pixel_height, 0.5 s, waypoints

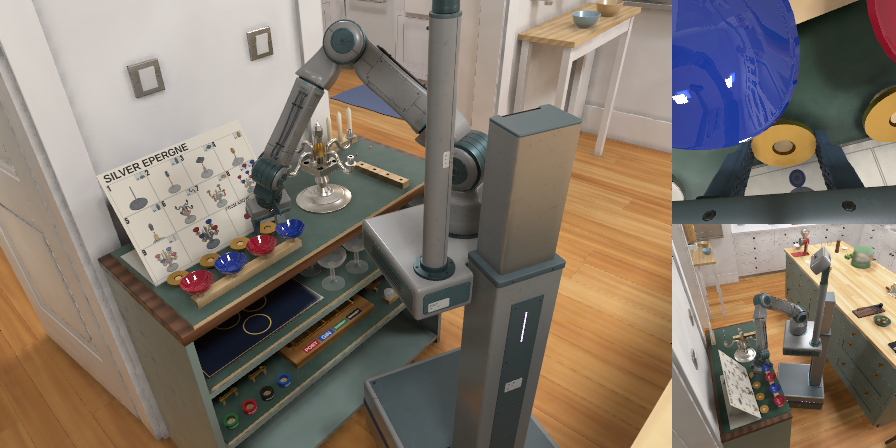R -246 807 1212, -19 93 33, -87 0 -49, 53. Base. Camera 839, -4 55 83, 100 7 0

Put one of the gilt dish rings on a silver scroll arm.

R266221049500501500490
